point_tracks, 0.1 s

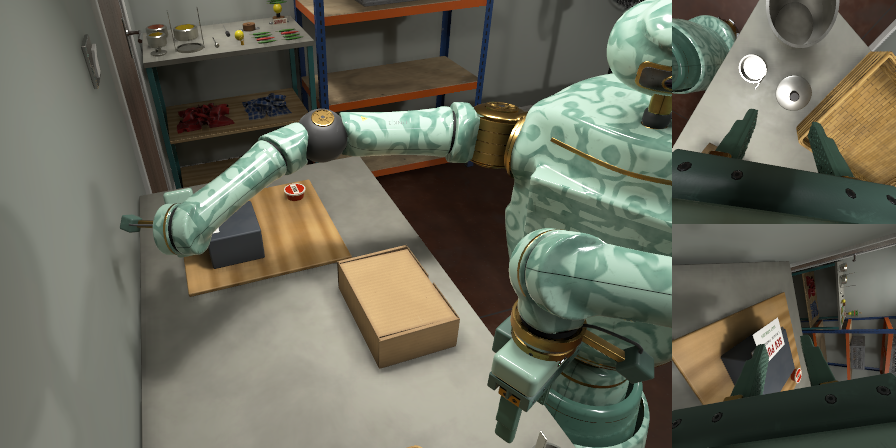R -283 -12 1001, -25 -10 96, -18 -97 -14, 39. L 215 215 611, 3 82 58, -73 41 -55, 61. Base. Camera 1575, -4 -81 -58
0: (183.6, 222.5, 0.885)
1: (188.5, 231.7, 1.005)
2: (181.5, 201.1, 0.996)
10: (542.0, 337.1, 0.542)
11: (502.5, 431.6, 0.589)
12: (540.2, 388.8, 0.633)
base: (0.000, 0.000, 0.000)

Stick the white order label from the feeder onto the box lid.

0: (184.3, 224.6, 0.889)
1: (189.1, 233.5, 1.008)
2: (182.0, 203.0, 1.000)
10: (542.3, 337.8, 0.541)
11: (502.6, 432.2, 0.588)
12: (540.4, 389.4, 0.633)
